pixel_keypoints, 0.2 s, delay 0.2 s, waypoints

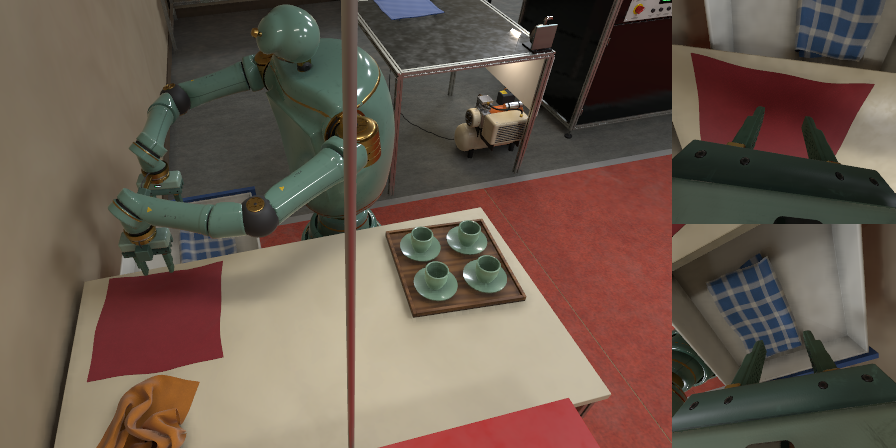R -478 -41 1364, 3 72 69, -99 9 -5, 53. L -451 112 1203, 3 71 70, 99 -11 7, 53. Base. Camera 1774, -2 -72 -69

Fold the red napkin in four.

R329442461356492461327493465 L304553435336601437303603442 B500500499
